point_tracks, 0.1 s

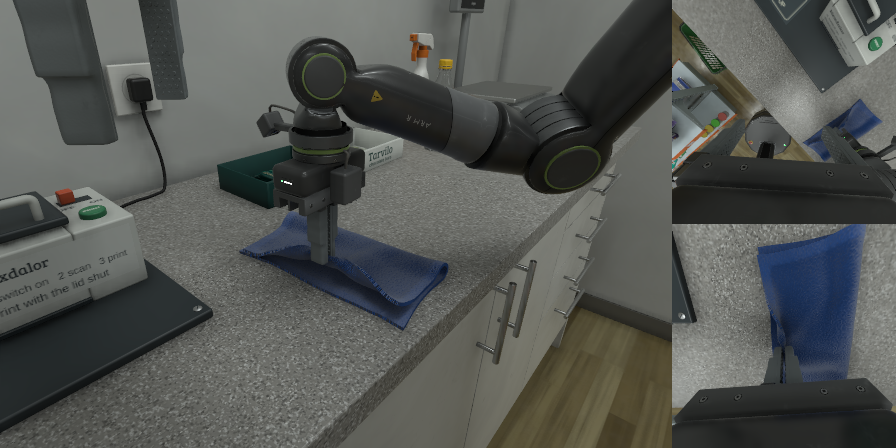R -16 33 514, 0 90 44, 61 -35 71, 4. L -113 -74 236, 0 90 44, -5 -44 90, 110. Camera 299, 0 -90 -44
0: (320.4, 155.9, 0.462)
1: (315.9, 253.8, 0.506)
2: (328.0, 246.3, 0.523)
10: (79.0, -187.2, 0.184)
11: (171.0, 79.2, 0.295)
12: (79.0, 117.8, 0.178)

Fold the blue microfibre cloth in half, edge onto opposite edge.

0: (318.7, 164.8, 0.466)
1: (315.2, 260.4, 0.511)
2: (325.4, 253.9, 0.526)
10: (78.9, -187.0, 0.184)
11: (170.9, 79.2, 0.295)
12: (78.8, 118.1, 0.178)
